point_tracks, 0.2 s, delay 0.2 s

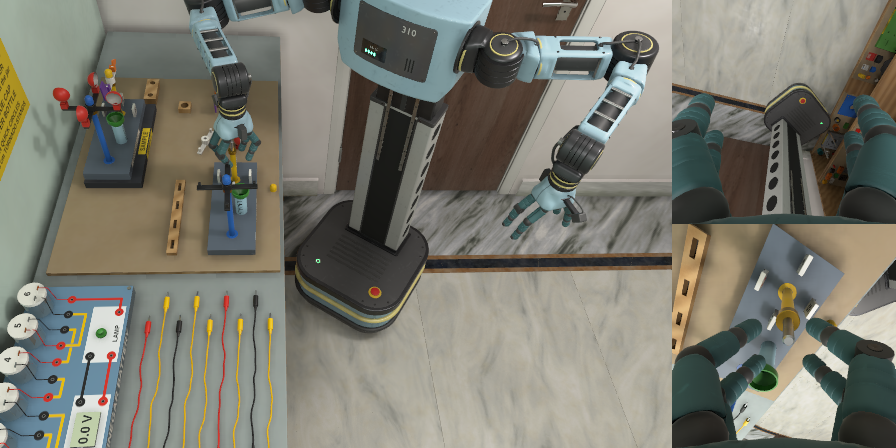R -243 -167 1355, -9 62 78, 82 -40 41, 36, tips 19 -26 131, 19 26 132, -19 25 131, -19 -26 131. L 448 -5 1249, -9 60 79, -94 21 -26, 112, tips 19 66 131, 19 -66 131, -19 -66 131, -19 66 131. Base. Camera 1139, 8 -61 -79
0: (231.9, 115.7, 1.262)
1: (224.1, 157.9, 1.344)
2: (244.7, 149.9, 1.367)
3: (0.019, -0.026, 0.131)
4: (0.019, 0.026, 0.132)
5: (-0.019, 0.025, 0.131)
6: (-0.019, -0.026, 0.131)
10: (557.9, 185.4, 1.154)
11: (510.8, 227.1, 1.231)
12: (560.9, 214.9, 1.266)
13: (0.019, 0.066, 0.131)
14: (0.019, -0.066, 0.131)
15: (-0.019, -0.066, 0.131)
16: (-0.019, 0.066, 0.131)
base: (0.000, 0.000, 0.000)

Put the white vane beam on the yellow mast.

0: (231.1, 106.5, 1.241)
1: (223.3, 150.0, 1.323)
2: (244.3, 142.0, 1.346)
6: (-0.019, -0.025, 0.131)
10: (557.9, 185.5, 1.154)
11: (510.8, 227.1, 1.231)
12: (560.9, 214.9, 1.266)
